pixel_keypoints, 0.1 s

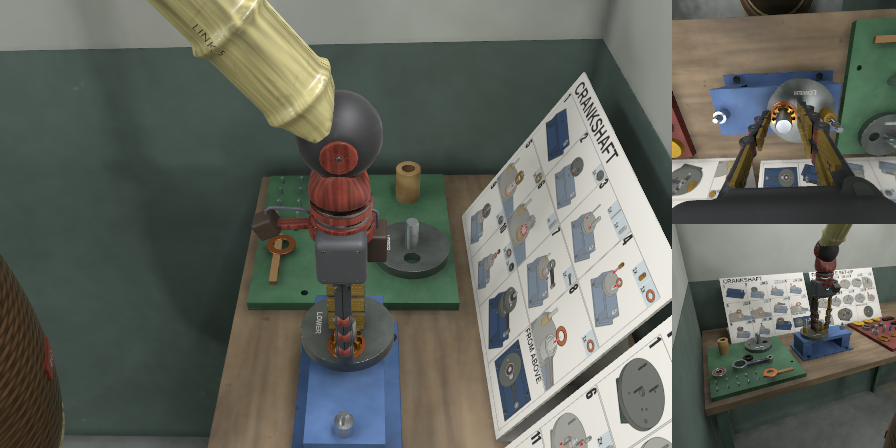R 12 129 831, 3 77 64, 4 -64 77, 44. Camera 743, -4 -77 -64

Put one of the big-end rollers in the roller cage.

R506549500508693498509628502
